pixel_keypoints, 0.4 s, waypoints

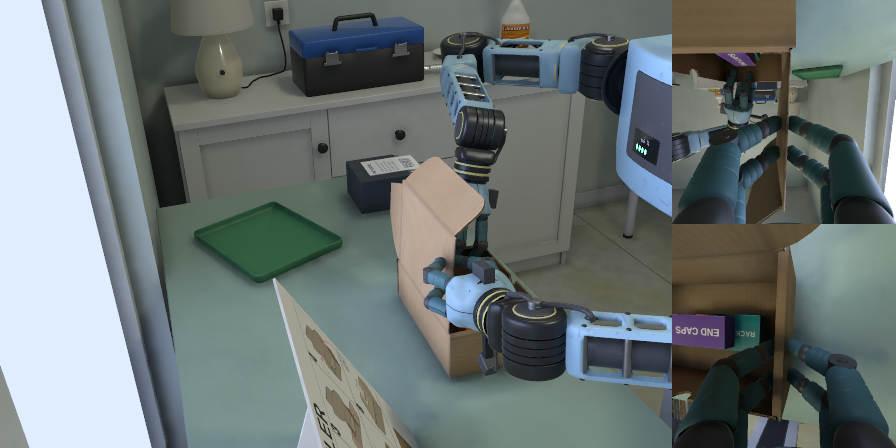R 202 58 1181, -14 97 20, -27 -23 94, 4, tips 19 -11 130, 19 9 130, -19 9 131, -19 -11 130. L 150 69 944, -26 -24 94, -96 15 -23, 1, tips 19 9 129, 19 -9 128, -19 -11 129, -19 8 128. Base. Camera 661, -6 -88 -46

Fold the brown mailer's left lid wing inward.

R631449501623558493613548507t500487501i500513501m500514500r500487500 L686654443621610446648603453t500513501i500487501m500487501r500513501
